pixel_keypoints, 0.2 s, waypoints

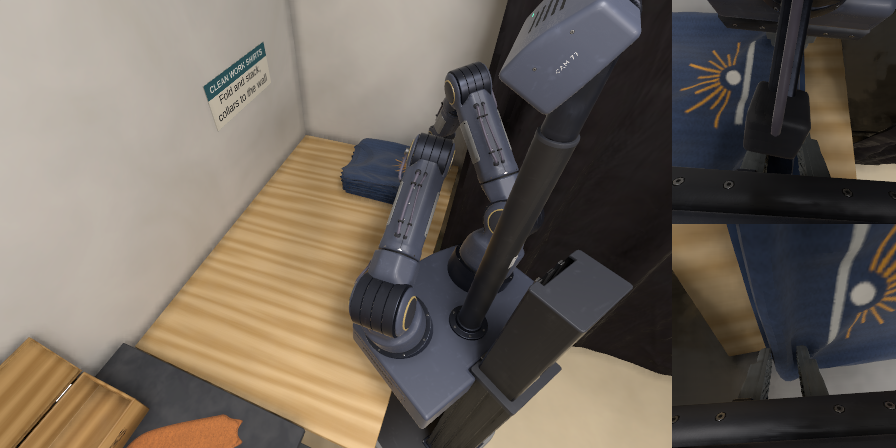R 378 -255 1397, 13 21 97, -92 -34 19, 25. L 327 -163 1318, 22 -3 98, 92 34 -20, 25. Base. Camera 980, -5 -67 -74

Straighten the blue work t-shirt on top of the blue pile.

R601380489602402489590397490 L589426487594435488582429488 B500500500
